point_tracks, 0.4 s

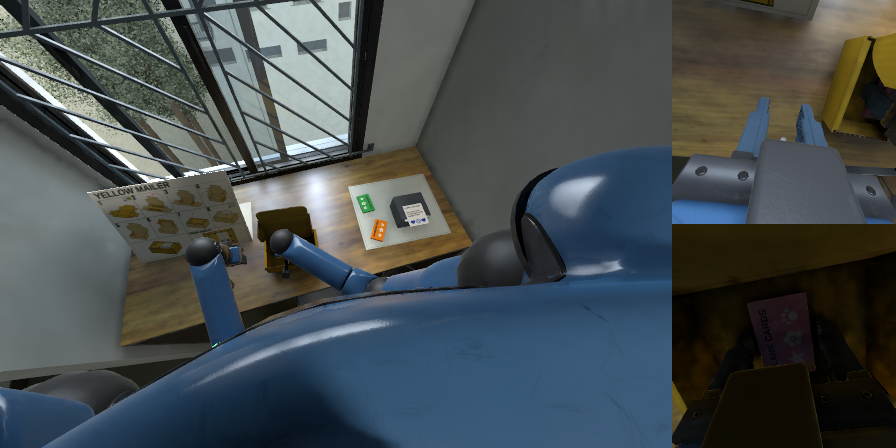R -165 111 890, -4 26 97, 98 -15 8, 70. L -335 127 784, -4 25 97, 98 -17 8, 32. Base. Camera 864, 0 -45 -89
0: (287.6, 246.7, 0.775)
1: (280.8, 253.5, 0.887)
2: (304.0, 249.7, 0.894)
10: (221.2, 256.2, 0.668)
11: (244.5, 258.8, 0.786)
12: (228.8, 261.6, 0.782)
base: (0.000, 0.000, 0.000)

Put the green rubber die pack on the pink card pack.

0: (287.8, 245.5, 0.719)
1: (279.3, 253.1, 0.830)
2: (306.6, 248.7, 0.839)
